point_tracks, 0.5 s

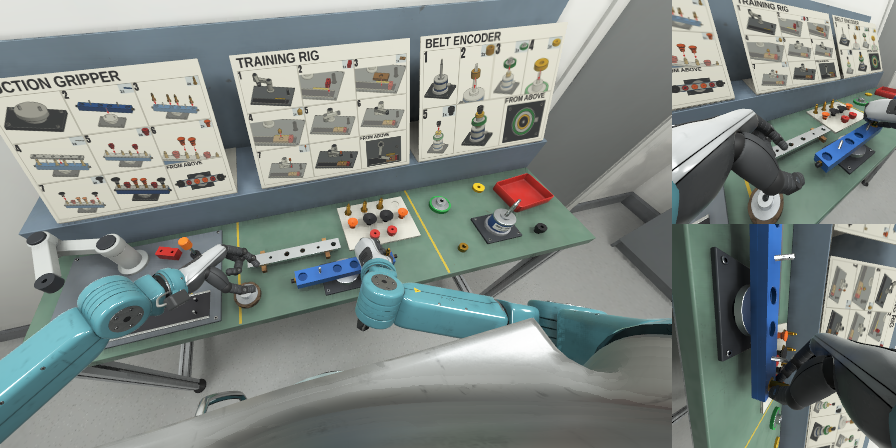R 119 74 621, 60 7 80, -55 -68 48, 2, tips 15 34 124, 16 58 127, 7 44 68. L -178 108 541, 67 42 61, 3 81 -58, 25, tips 15 -19 124, 16 -75 125, 6 -43 74. Base. Head -14 54. Camera 615, 0 -58 -81
0: (357.8, 254.9, 0.525)
1: (387.0, 256.9, 0.616)
2: (381.1, 250.1, 0.626)
3: (0.015, 0.034, 0.124)
4: (0.016, 0.058, 0.127)
5: (0.007, 0.044, 0.068)
10: (193.4, 254.7, 0.467)
11: (249.0, 284.4, 0.528)
12: (252.5, 264.4, 0.555)
13: (0.015, -0.019, 0.124)
14: (0.016, -0.075, 0.125)
15: (0.006, -0.043, 0.074)
base: (0.000, 0.000, 0.000)
head: (-0.250, 0.950)

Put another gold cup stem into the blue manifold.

0: (357.8, 254.8, 0.525)
1: (388.8, 258.8, 0.612)
2: (379.4, 248.1, 0.629)
3: (0.015, 0.026, 0.124)
4: (0.015, 0.068, 0.126)
5: (0.007, 0.043, 0.071)
10: (193.4, 254.7, 0.467)
11: (248.9, 284.8, 0.527)
12: (252.5, 264.0, 0.555)
13: (0.015, -0.018, 0.124)
14: (0.016, -0.077, 0.125)
15: (0.006, -0.044, 0.074)
